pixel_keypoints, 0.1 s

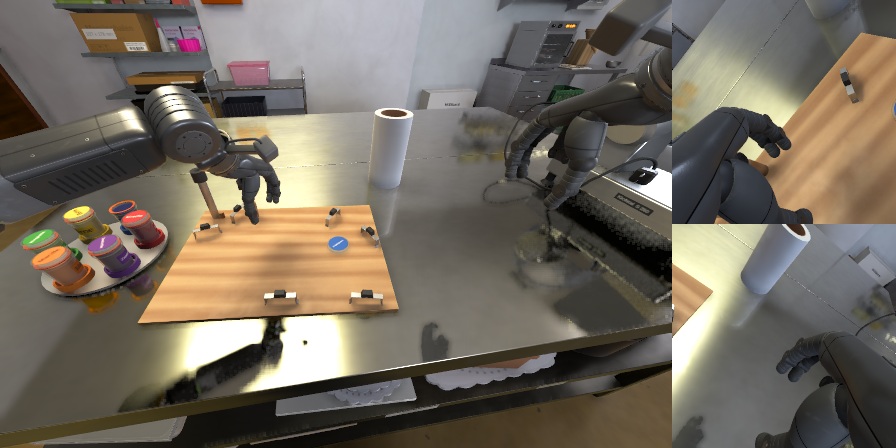R 275 -57 327, 0 76 65, 0 -65 76, 61, tips 15 9 124, 24 85 125, 6 84 125, -10 40 66, -21 39 59. L -153 -36 499, -1 77 64, -26 61 -74, 61, tips 15 -9 125, 23 -85 125, 7 -85 125, -10 -40 66, -21 -39 60. Base. Head 0 30. Camera 416, 0 -76 -65

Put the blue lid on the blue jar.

R757289500718463494678416505t500500500i500500500m500500500r500500500l500500500 L446411528444506523463471525t500500500i500500500m500500500r500500500l501500499 B500500500 E500499
